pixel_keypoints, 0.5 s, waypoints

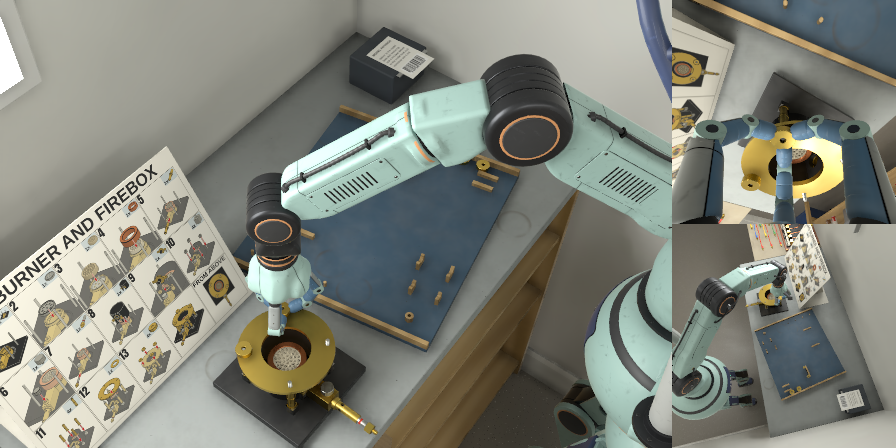R -82 139 1342, 0 63 78, 79 48 -39, 18, tips 0 -18 132, 14 8 132, -14 9 132. Base. Camera 1229, 0 -62 -78

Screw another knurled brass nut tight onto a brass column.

R441563500447621500446640500t500512492i485490488m515489488 B500500500
